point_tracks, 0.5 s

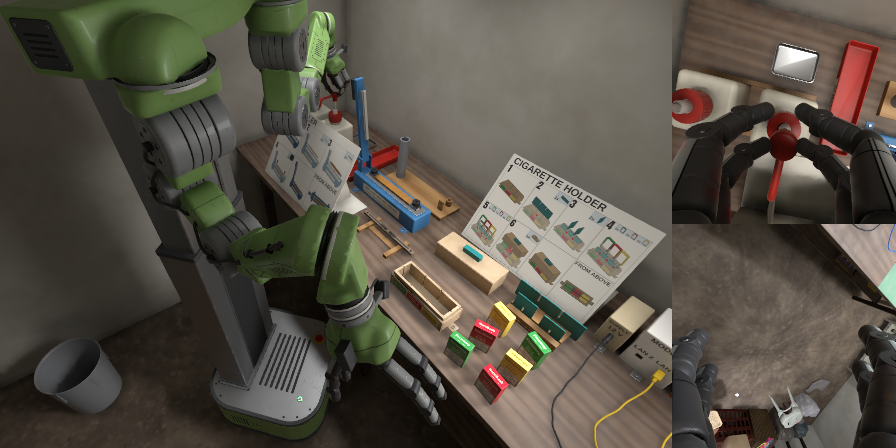R 68 238 528, 31 86 41, 84 -5 -54, 126, tips 18 -74 147, 18 74 147, -18 74 147, -18 -74 147. L 7 -514 1427, 22 54 81, 73 47 -50, 17, tips 19 16 146, 18 -16 147, -18 -19 147, -18 19 147. Base. Camera 898, -1 -72 -69
0: (358.7, 328.2, 0.479)
1: (339.2, 382.3, 0.567)
2: (434.0, 401.9, 0.488)
3: (0.018, -0.074, 0.147)
4: (0.018, 0.074, 0.147)
5: (-0.018, 0.074, 0.147)
6: (-0.018, -0.074, 0.147)
10: (329.6, 60.5, 1.330)
11: (340.3, 89.9, 1.418)
12: (333.4, 87.2, 1.437)
13: (0.019, 0.016, 0.146)
14: (0.018, -0.016, 0.147)
15: (-0.018, -0.019, 0.147)
16: (-0.018, 0.019, 0.147)
base: (0.000, 0.000, 0.000)

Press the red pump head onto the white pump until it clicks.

0: (358.7, 328.5, 0.479)
1: (339.2, 382.5, 0.567)
2: (434.0, 402.1, 0.488)
10: (329.1, 61.0, 1.326)
11: (340.0, 90.4, 1.414)
12: (332.9, 87.6, 1.433)
13: (0.019, 0.016, 0.147)
14: (0.018, -0.017, 0.147)
15: (-0.018, 0.008, 0.136)
16: (-0.018, -0.009, 0.135)
